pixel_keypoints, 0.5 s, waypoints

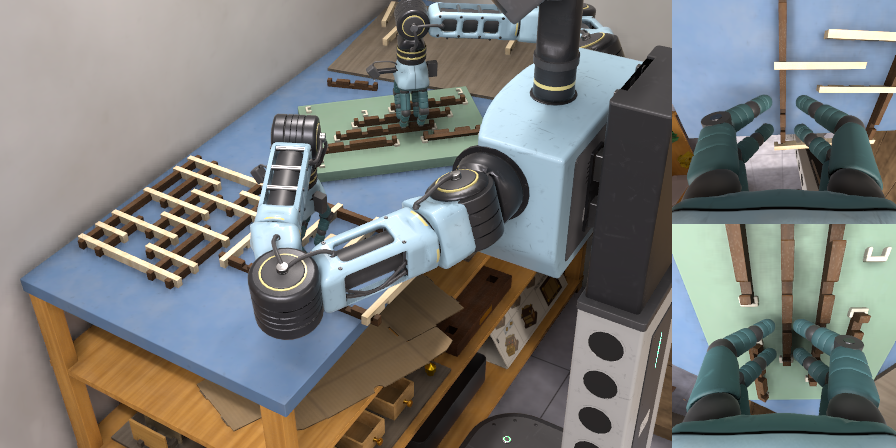R 155 -224 2033, 3 80 60, -15 -59 79, 18, tips 19 -17 131, 19 17 131, -19 19 131, -19 -17 131. L -56 31 1615, 2 74 67, 56 -56 61, 24, tips 19 20 130, 19 -20 131, -19 -20 131, -19 20 131. Base. Camera 1911, -6 -80 -60

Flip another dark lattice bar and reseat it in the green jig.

R612266485614352483608335487t500494500i500505500m500504500r500494500 L462444500i500501500m500500500r500500500 B500500500
